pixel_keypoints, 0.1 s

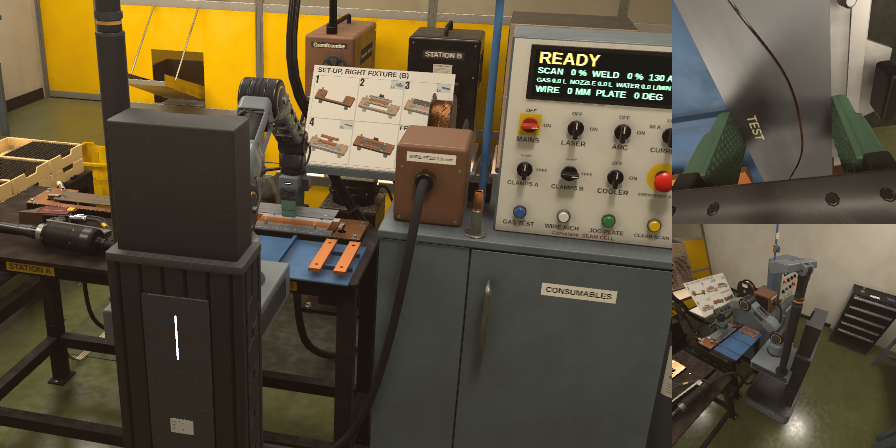R -120 -46 2231, -2 93 37, 23 -35 91, 72. Base. Camera 870, 2 -93 -37

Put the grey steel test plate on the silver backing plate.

R458418506454485510461472502 B500500500
